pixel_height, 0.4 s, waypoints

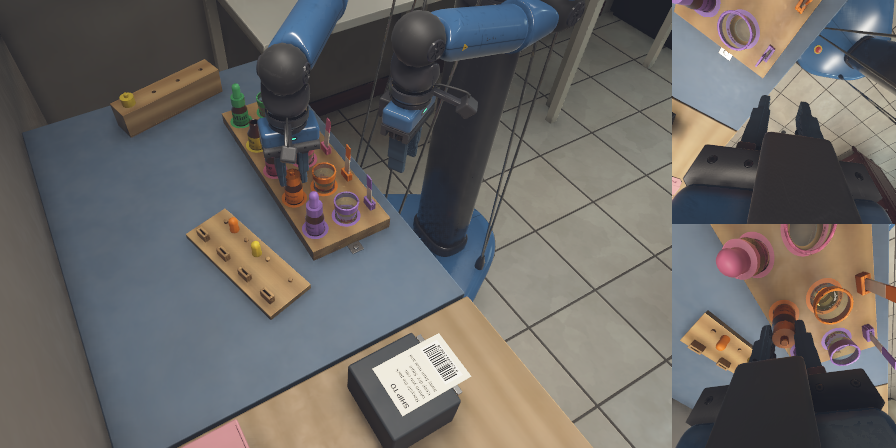R -79 703 692, 0 100 0, 97 0 26, 27. L 114 647 682, 0 100 0, 53 0 85, 35. Base. Camera 792, 0 77 63, 100 0 0

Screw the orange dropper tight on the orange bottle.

R291174088500500500522 L402155144 B500500500
